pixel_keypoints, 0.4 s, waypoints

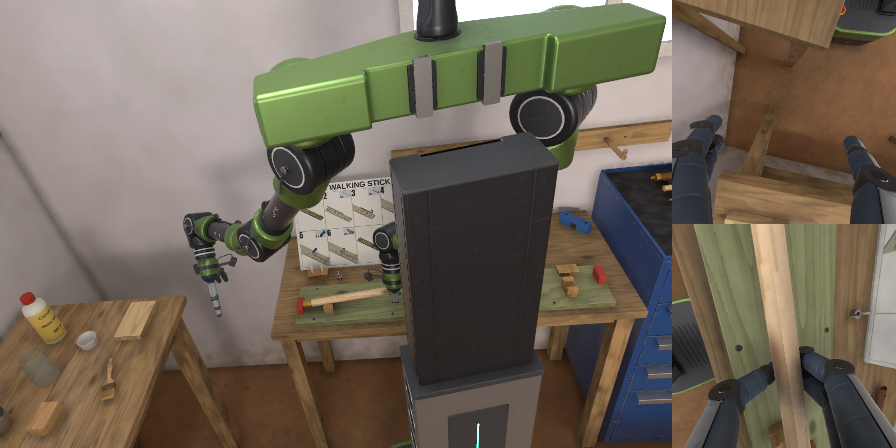R 184 215 1526, 14 54 83, 0 -84 54, 0, tips 0 -2 141, 12 3 144, -12 2 144. L -360 220 1524, 15 79 59, 12 58 -80, 126, tips 0 75 145, 12 -74 147, -12 -74 147. Base. Camera 1171, -15 -79 -60

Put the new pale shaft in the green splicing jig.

R556572509559609501558601503t500512493i500491495m500489495 L373561500383629500386580500 B500500500
